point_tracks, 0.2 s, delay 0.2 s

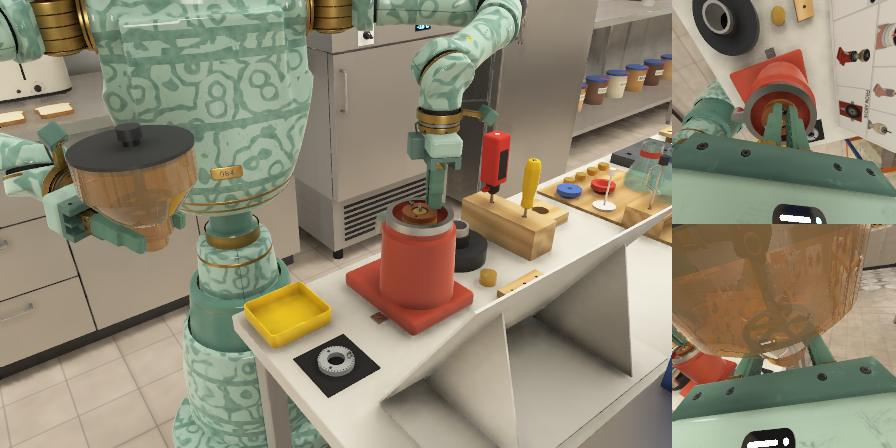R -210 7 609, 87 36 -34, -48 44 -76, 52. L 161 -41 861, 3 88 47, 7 47 -88, 8. Base. Camera 1374, -3 -87 -49
0: (83.3, 193.2, 0.650)
1: (177.3, 215.6, 0.636)
2: (131.5, 242.8, 0.582)
10: (437.4, 128.0, 0.805)
11: (434.8, 202.0, 0.849)
12: (430.8, 194.8, 0.874)
base: (0.000, 0.000, 0.000)

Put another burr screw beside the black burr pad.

0: (83.3, 192.9, 0.650)
1: (174.2, 216.9, 0.632)
2: (135.0, 240.3, 0.586)
10: (435.6, 109.3, 0.788)
11: (434.8, 185.6, 0.833)
12: (427.8, 179.3, 0.856)
